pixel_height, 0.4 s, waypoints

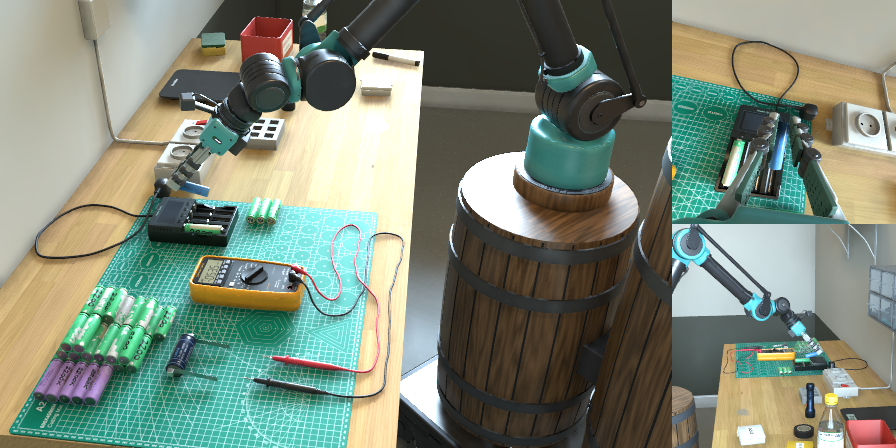R -276 718 1205, -64 76 8, 12 0 99, 17. Camera 813, 1 56 83, 100 -1 0

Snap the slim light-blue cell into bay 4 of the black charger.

R183184077502499522483
